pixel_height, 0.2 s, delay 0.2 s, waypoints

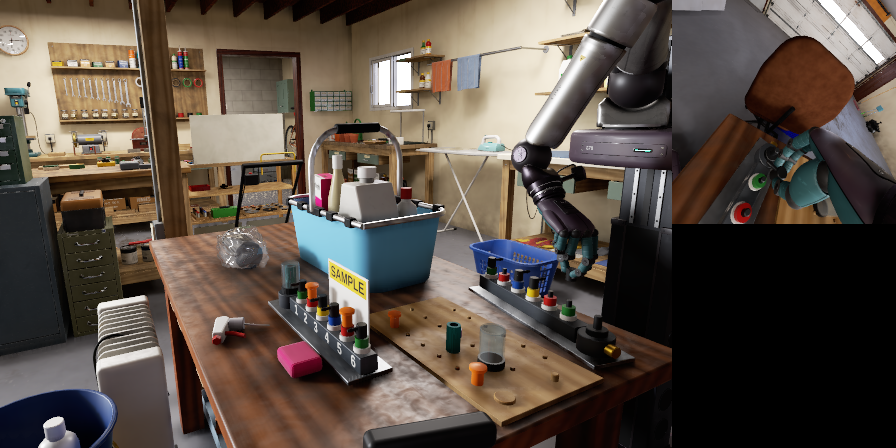R 446 290 827, 0 100 0, 32 0 -95, 12, tips 15 32 124, 24 59 125, 7 60 126, -10 43 56, -22 42 51. Base. Camera 435, -1 22 97, 100 3 0

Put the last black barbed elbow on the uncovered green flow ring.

R571275129500502500488t500507498i499497499m499496498r501499500l500500500 B500500500
